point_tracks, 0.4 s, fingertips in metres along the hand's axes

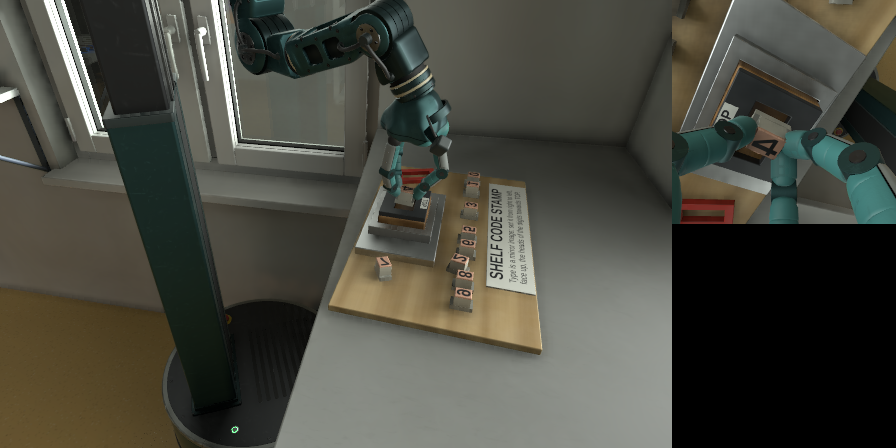R 103 -61 724, -12 80 59, -95 -26 16, 13, tips 0 -30 152, 6 4 152, -6 4 152. Base. Camera 463, -1 -82 -57
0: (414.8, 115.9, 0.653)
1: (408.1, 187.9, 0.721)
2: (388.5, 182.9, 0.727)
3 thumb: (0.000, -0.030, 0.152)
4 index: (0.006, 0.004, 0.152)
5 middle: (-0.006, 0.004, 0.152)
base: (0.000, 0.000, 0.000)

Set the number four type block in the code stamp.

0: (414.3, 119.3, 0.656)
1: (404.4, 189.8, 0.725)
2: (392.4, 186.8, 0.728)
3 thumb: (0.000, -0.009, 0.143)
4 index: (-0.010, -0.006, 0.140)
5 middle: (0.009, -0.005, 0.141)
